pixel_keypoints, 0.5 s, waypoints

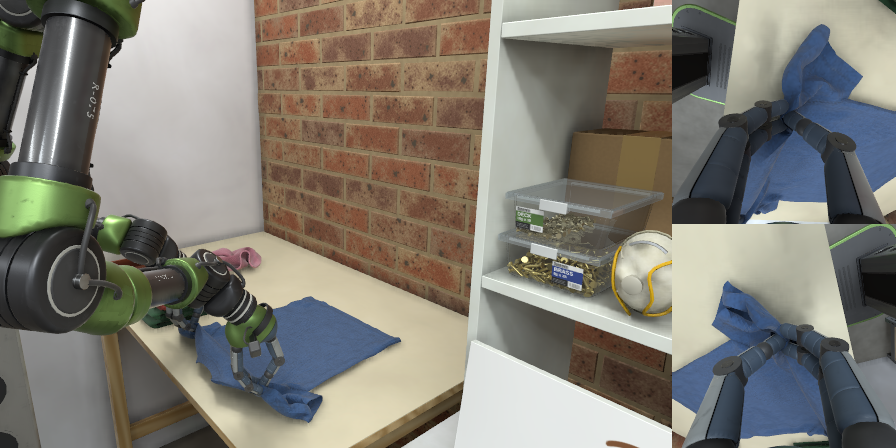R -140 289 911, 8 95 32, -94 17 -29, 0, tips 0 -7 144, 12 4 147, -12 3 146. L -331 227 1136, 7 95 32, 58 -30 76, 0, tips 0 8 144, 12 -3 146, -12 -3 146. Base. Camera 587, 0 -96 -27

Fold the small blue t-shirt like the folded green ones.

R413649497428732498414737496t500529480i500474485m500477486 L345575498357644498350650498t500471481i500523486m500525486 B498500500
